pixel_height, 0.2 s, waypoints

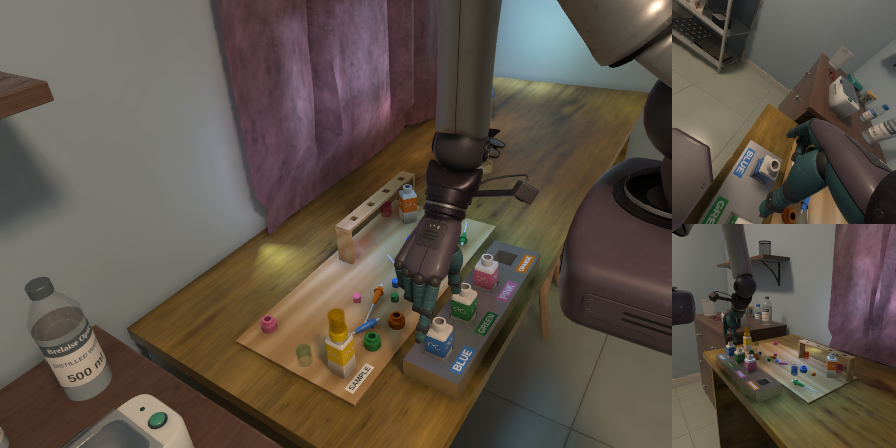R 101 517 557, 4 100 -2, -59 1 -81, 70, tips 15 -11 123, 16 105 124, 5 43 79, -10 40 66, -21 38 59. Base. Camera 635, -5 54 84, 100 9 0

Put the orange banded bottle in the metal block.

R438309118500500500501t500499500i500501500m501500495r500501499l500500500
